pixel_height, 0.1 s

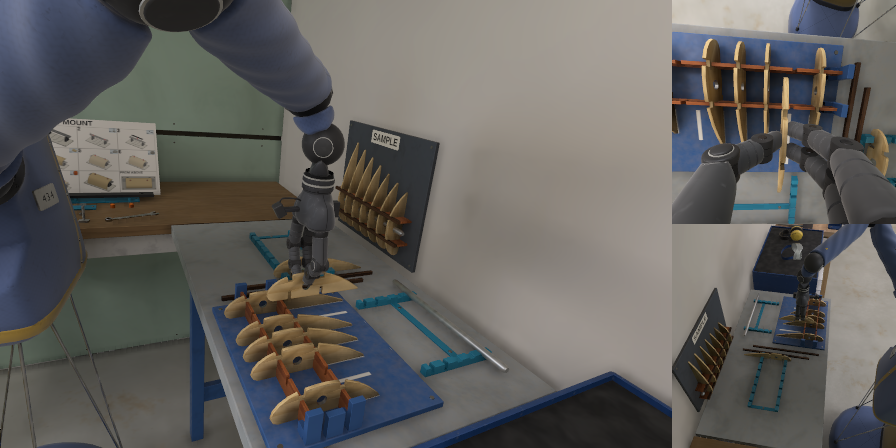R -18 363 748, -2 100 5, -45 -5 89, 0, tips 0 -12 176, 15 11 178, -15 11 178. Base. Camera 497, 4 32 95, 99 -11 0

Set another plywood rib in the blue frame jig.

R308285134499500500501t500521489i500484493m500483492 B500500500
